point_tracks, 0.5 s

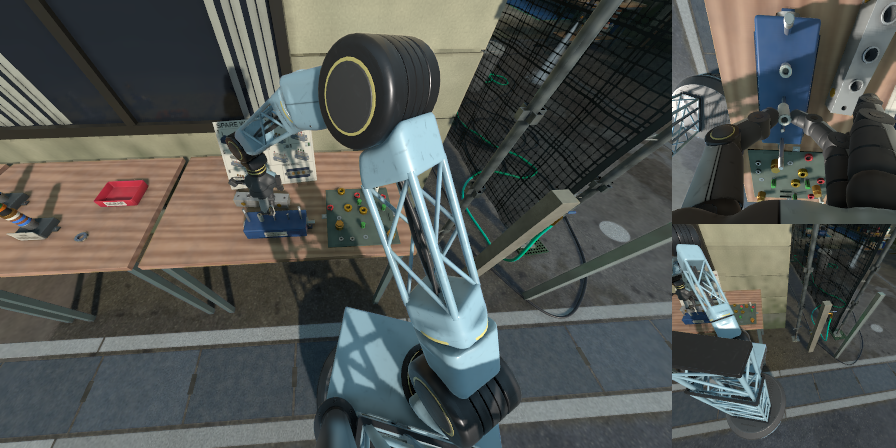R -248 -65 854, 0 58 82, -6 -81 58, 12, tips 0 -18 176, 30 103 173, 0 17 178, -30 103 173. Base. Camera 1626, 0 -57 -82
0: (261.3, 183.1, 0.756)
1: (269.4, 209.2, 0.844)
2: (270.3, 202.8, 0.863)
3: (0.000, -0.018, 0.176)
4: (0.030, 0.103, 0.173)
5: (0.000, 0.017, 0.178)
6: (-0.030, 0.103, 0.173)
base: (0.000, 0.000, 0.000)

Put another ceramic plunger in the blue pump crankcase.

0: (261.5, 185.5, 0.753)
1: (269.7, 208.8, 0.850)
2: (270.2, 204.6, 0.860)
3: (0.000, -0.009, 0.172)
4: (0.030, 0.109, 0.170)
5: (0.000, 0.001, 0.172)
6: (-0.030, 0.108, 0.170)
